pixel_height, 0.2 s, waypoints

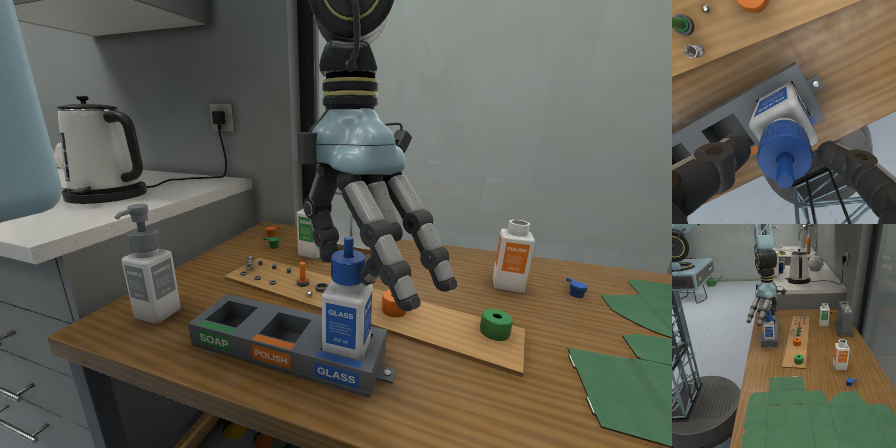R 16 172 382, 0 100 -2, 61 -1 -79, 54, tips 0 -40 176, 30 119 162, 0 38 178, -30 121 160. Base. Camera 339, 0 32 95, 100 0 0

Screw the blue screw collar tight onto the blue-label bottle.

R347255168500452500499t500500500i500505496m500500500r500503497 B500500500
